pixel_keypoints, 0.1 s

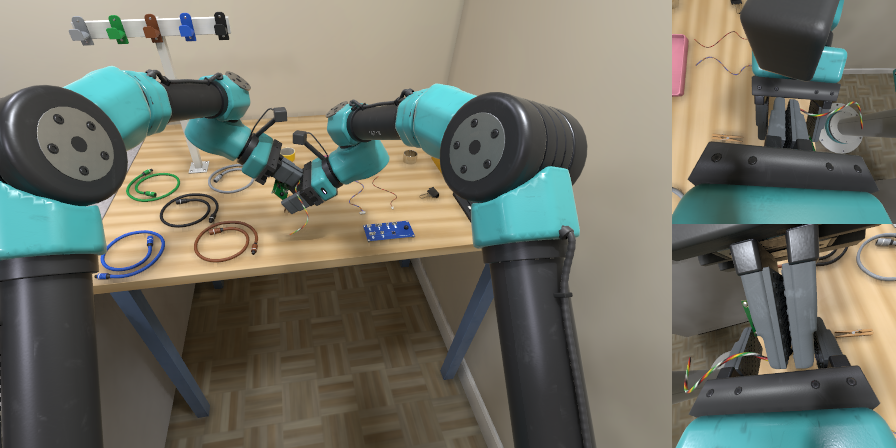R -99 -64 785, -84 42 34, -4 -67 74, 62. L -93 -105 763, 80 44 41, -3 71 -70, 4. Camera 608, 0 -74 -67

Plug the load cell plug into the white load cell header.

R500418500 L407384500456431502457424496
